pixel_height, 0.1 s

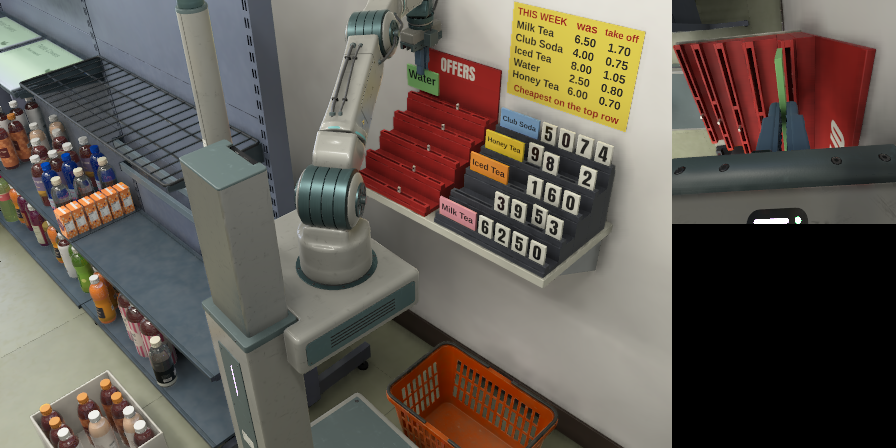R 179 750 1725, 5 100 3, 74 -5 67, 5. Base. Camera 1016, -4 58 81, 100 7 0

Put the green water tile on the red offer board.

R422069264501499500495 B500500500
